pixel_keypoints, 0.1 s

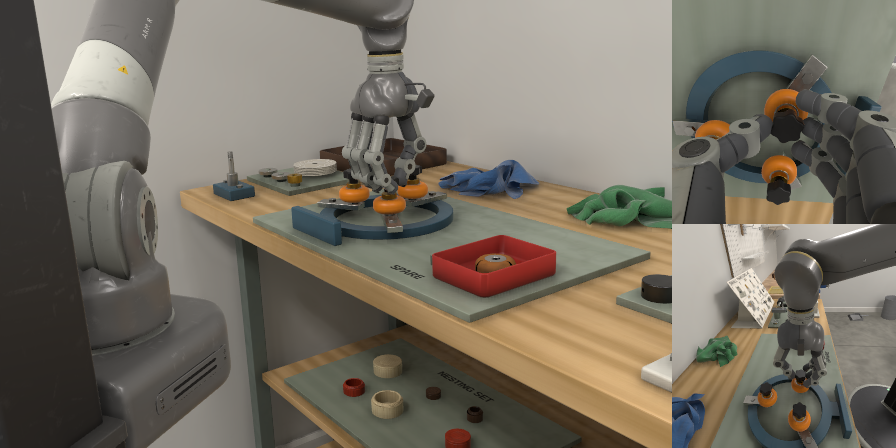R 91 -81 1260, 6 96 28, -81 21 -54, 28, tips 0 -24 175, 30 20 177, 0 28 178, -30 20 177. Base. Camera 390, -6 -96 -28

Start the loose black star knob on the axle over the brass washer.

R551323500567426495538431504t500499500i500500500m500501500r500501500 B500500500
